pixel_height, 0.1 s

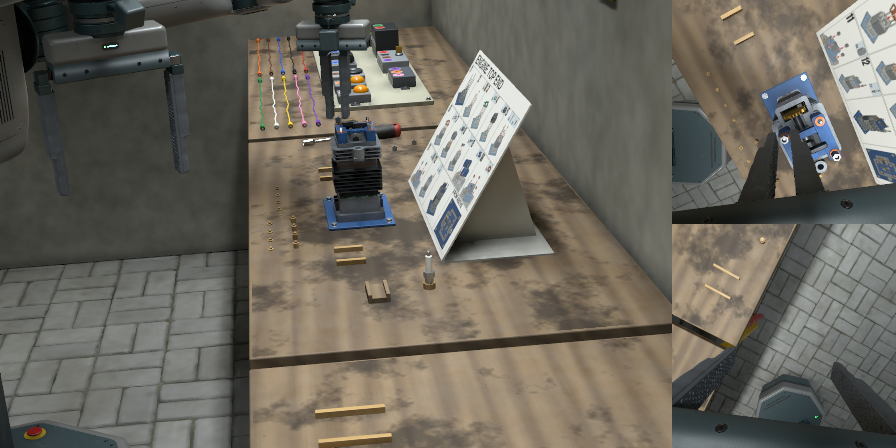R -268 385 1200, 0 100 0, -91 0 -41, 128. L -26 534 1965, 0 100 0, 98 0 -22, 17. Base. Camera 734, -2 36 93, 100 6 0

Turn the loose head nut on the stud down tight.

R122172348 L337110199499428499500 B500500500
